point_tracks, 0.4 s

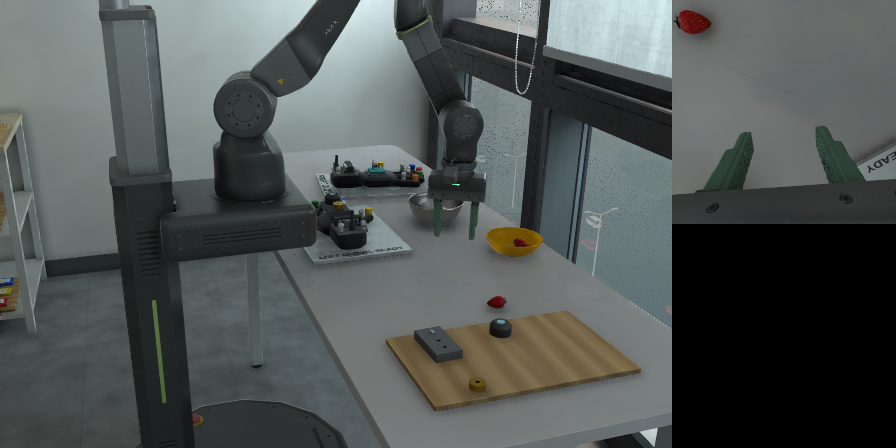R 241 15 1464, 0 93 36, -97 -8 23, 58. Base. Camera 637, 0 -94 -35
0: (457.1, 173.4, 1.421)
1: (473.2, 231.8, 1.455)
2: (434.5, 228.6, 1.473)
base: (0.000, 0.000, 0.000)

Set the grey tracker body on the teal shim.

0: (458.5, 199.3, 1.311)
1: (475.5, 260.0, 1.354)
2: (434.0, 260.0, 1.354)
